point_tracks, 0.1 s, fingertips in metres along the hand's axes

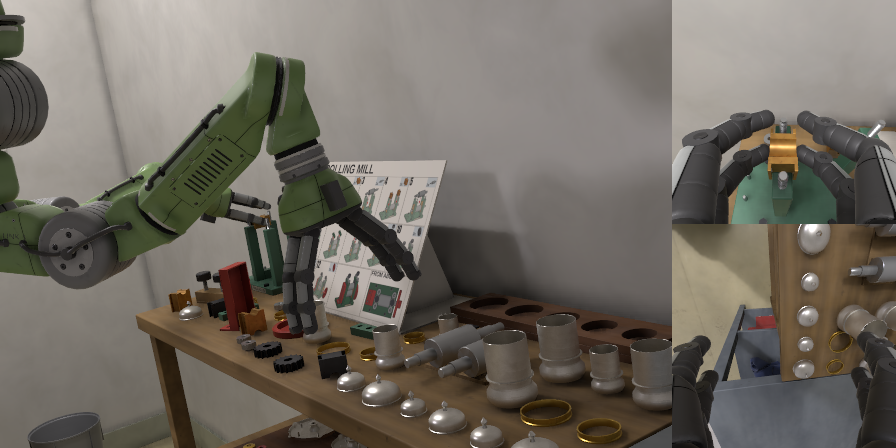R 21 83 999, 37 92 10, 81 -37 46, 126, tips 18 -74 147, 18 74 147, -18 74 147, -18 -74 147. L -173 -24 1962, 84 24 49, 50 5 -87, 19, tips 18 19 145, 18 -16 144, -18 -19 146, -18 18 146. Base. Camera 430, -17 -97 -16
0: (315.0, 198.1, 0.987)
1: (301.3, 320.9, 0.965)
2: (401.8, 269.4, 1.033)
3 thumb: (0.018, -0.074, 0.147)
4 index: (0.018, 0.074, 0.147)
5 middle: (-0.018, 0.074, 0.147)
6 ring: (-0.018, -0.074, 0.147)
10: (211.2, 199.2, 1.902)
11: (262.7, 212.8, 1.945)
12: (255.5, 212.1, 1.979)
13 thumb: (0.018, 0.019, 0.145)
14 index: (0.018, -0.016, 0.144)
15 middle: (-0.018, -0.019, 0.146)
16 ring: (-0.018, 0.018, 0.146)
base: (0.000, 0.000, 0.000)

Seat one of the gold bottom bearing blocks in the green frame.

10: (211.1, 199.0, 1.902)
11: (260.9, 212.5, 1.953)
12: (257.2, 212.1, 1.970)
13 thumb: (0.018, -0.005, 0.132)
14 index: (0.018, 0.014, 0.126)
15 middle: (-0.018, 0.019, 0.124)
16 ring: (-0.018, -0.020, 0.124)
